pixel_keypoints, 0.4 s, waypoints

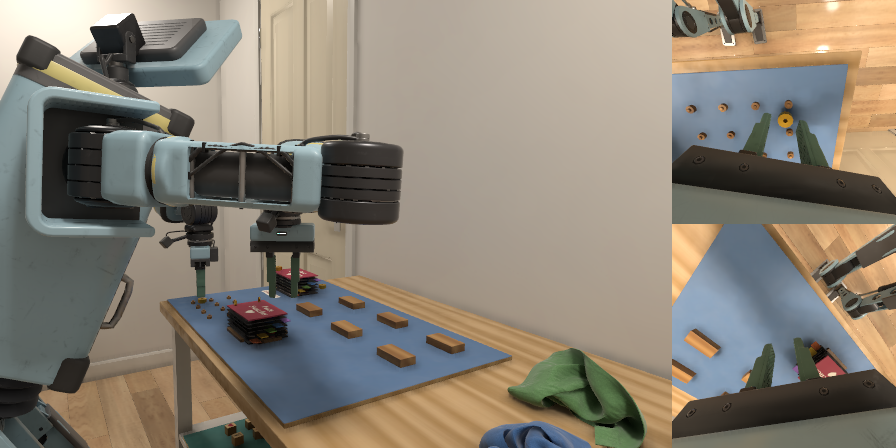R -95 120 861, -1 99 11, -100 -1 -1, 28. L -353 174 1245, -1 99 11, -26 -11 96, 36. Base. Camera 358, 1 -99 -11

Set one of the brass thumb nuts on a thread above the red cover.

R447499500 L365535503365597503366605503 B500500500
